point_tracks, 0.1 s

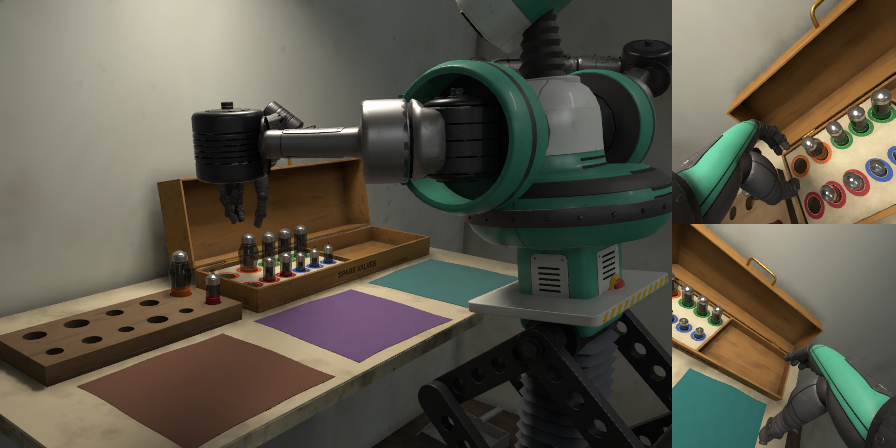R 210 -145 1493, -2 98 21, -73 -16 66, 96, tips 15 -12 123, 21 106 124, 4 106 125, -13 107 122, -28 104 102. L -175 -11 1298, -3 98 22, 76 16 -62, 43, tips 15 -18 124, 24 -75 125, 6 -76 125, -10 -40 66, -22 -39 59. Base. Camera 1209, 2 -98 -21
0: (430.4, 105.4, 1.468)
1: (449.2, 161.6, 1.455)
2: (407.0, 156.6, 1.531)
3: (0.015, -0.012, 0.123)
4: (0.021, 0.106, 0.124)
5: (0.004, 0.106, 0.125)
6: (-0.013, 0.107, 0.122)
7: (-0.028, 0.104, 0.102)
10: (246.5, 156.7, 1.272)
11: (257.3, 219.9, 1.279)
12: (235.7, 214.8, 1.318)
13: (0.015, -0.018, 0.124)
14: (0.024, -0.075, 0.125)
15: (0.006, -0.076, 0.125)
16: (-0.010, -0.040, 0.066)
17: (-0.022, -0.039, 0.059)
base: (0.000, 0.000, 0.000)

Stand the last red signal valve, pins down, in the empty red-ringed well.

0: (430.5, 105.6, 1.468)
1: (449.3, 161.7, 1.455)
2: (407.2, 156.8, 1.532)
10: (232.6, 160.4, 1.221)
11: (244.1, 226.1, 1.227)
12: (222.1, 220.9, 1.266)
